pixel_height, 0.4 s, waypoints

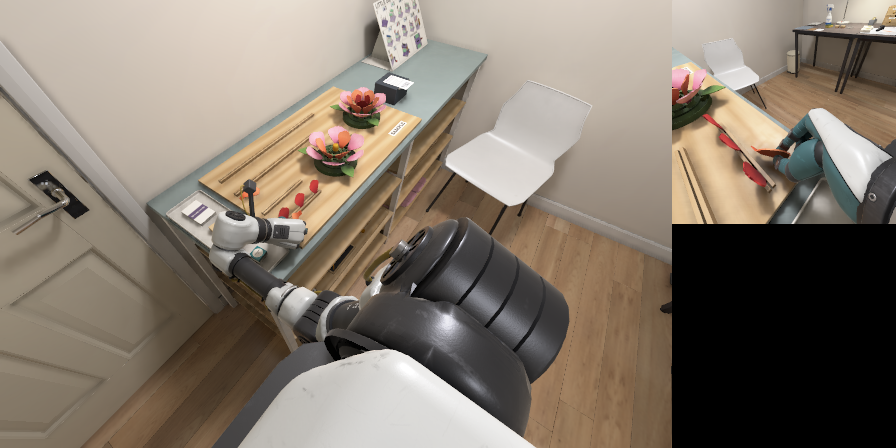R -108 652 491, 10 77 63, 99 1 -17, 0, tips 15 32 123, 18 47 124, 6 44 65, -9 40 58, -21 40 53. Base. Head -53 53. Camera 691, 0 80 60, 100 0 0

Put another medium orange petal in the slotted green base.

R297222049500500500501t501511498i501491496m500500498r500501498l500502498 B500500500
